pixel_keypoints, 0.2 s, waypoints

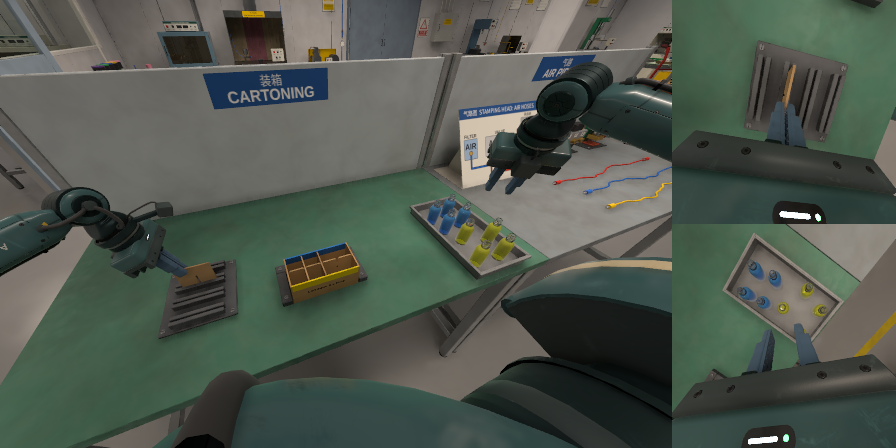R 366 -84 500, 14 49 86, 93 24 -28, 29. L -356 105 513, 32 63 71, 35 62 -71, 2. Base. Head -23 41. Camera 496, 0 -75 -66

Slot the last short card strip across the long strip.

R695378500 L284505449338558465339550456 B500500500 E500500
